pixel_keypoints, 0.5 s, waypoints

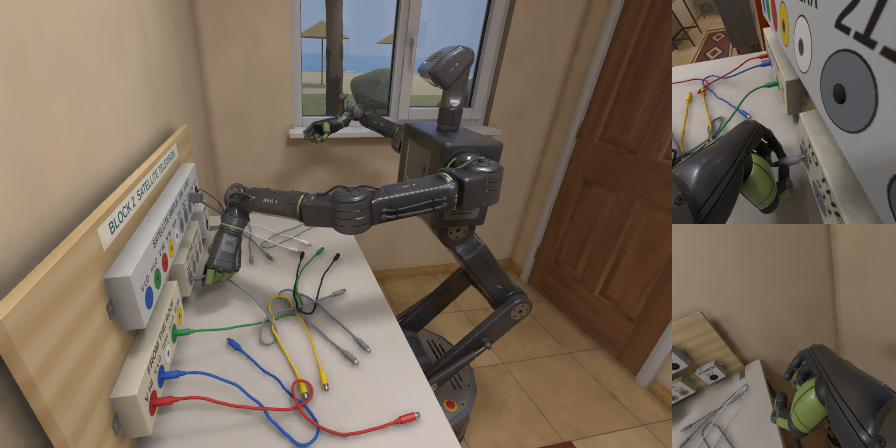R -96 -325 1337, -40 83 -39, -88 -23 41, 9, tips 18 29 106, 18 64 108, 6 43 75, -10 40 66, -21 39 59. L -325 140 837, -53 74 42, -25 -61 75, 0, tips 16 -35 106, 19 -57 108, 7 -45 62, -10 -43 55, -22 -42 51. Base. Camera 574, 3 -89 -45

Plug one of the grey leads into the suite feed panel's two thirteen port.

R487344500477377502474375498t500500500i500500500m500500499r500500500l500500501 L386532497367576501365589494t504483490i504517489m500500500r501501501l501501501 B500501500
